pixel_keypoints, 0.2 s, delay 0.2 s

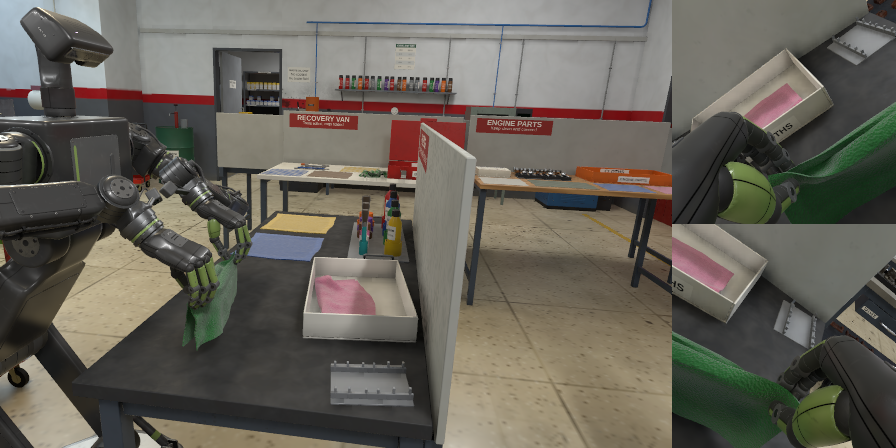R -254 132 826, 7 94 34, 99 -4 -9, 1, tips 18 45 122, 21 62 126, 3 60 126, -12 53 122, -27 55 109. L -240 78 1027, 6 99 15, -99 5 9, 3, tips 17 -43 122, 20 -61 125, 3 -61 125, -13 -55 122, -27 -57 109. Base. Camera 481, 4 -97 -25

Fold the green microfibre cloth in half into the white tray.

R366502511376592510384592511t501521490i499480492m501491496r500501500l500500500 L401462509404539509411539509t502478489i500516494m501509496r500500500l500500500 B500500500
